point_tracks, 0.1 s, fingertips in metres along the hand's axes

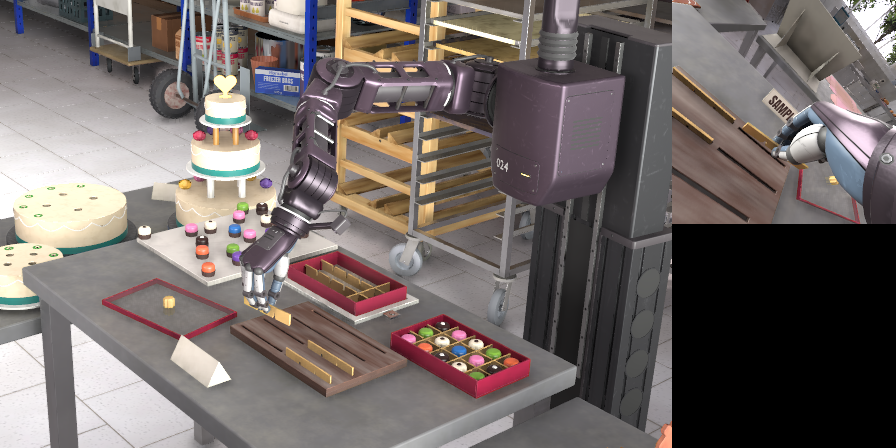R -106 122 1733, -4 93 37, -75 22 -63, 0, tips 12 33 105, 20 46 105, 6 47 105, -8 34 53, -17 34 48. Base. Camera 828, 3 -93 -37
0: (267.2, 230.2, 1.689)
1: (271.3, 300.4, 1.739)
2: (261.0, 303.8, 1.726)
3 thumb: (0.012, 0.033, 0.105)
4 index: (0.020, 0.046, 0.105)
5 middle: (0.006, 0.047, 0.105)
6 ring: (-0.008, 0.034, 0.053)
7 little: (-0.017, 0.034, 0.048)
base: (0.000, 0.000, 0.000)

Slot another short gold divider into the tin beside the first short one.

0: (277.5, 224.4, 1.708)
1: (280.6, 293.8, 1.759)
2: (271.9, 297.7, 1.744)
3 thumb: (0.013, 0.037, 0.104)
4 index: (0.019, 0.044, 0.105)
5 middle: (0.006, 0.045, 0.105)
